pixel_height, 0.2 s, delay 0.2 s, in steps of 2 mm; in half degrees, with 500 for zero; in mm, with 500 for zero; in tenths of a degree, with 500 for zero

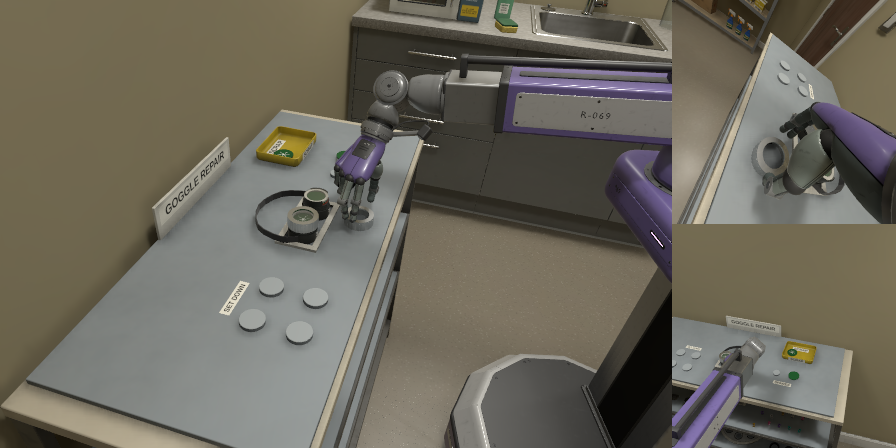R 79 572 826, 0 100 0, -57 0 -82, 66, tips 15 7 122, 24 88 123, 6 88 123, -9 31 78, -18 32 70. Base. Camera 1467, 3 60 80, 100 -5 0

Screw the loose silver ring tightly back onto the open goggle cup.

R358214436500500500501t500500500m500500500r500500499l500500500 B500500500
